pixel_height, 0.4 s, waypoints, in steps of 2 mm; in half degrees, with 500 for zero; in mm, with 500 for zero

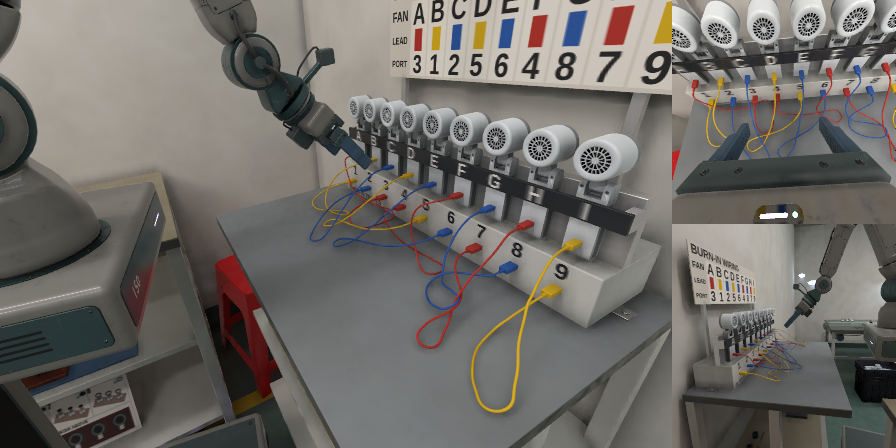R 10 179 613, 60 73 32, 48 0 -88, 100. Camera 1173, -3 46 88, 100 7 0

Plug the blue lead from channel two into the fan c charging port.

R349154498500500500500
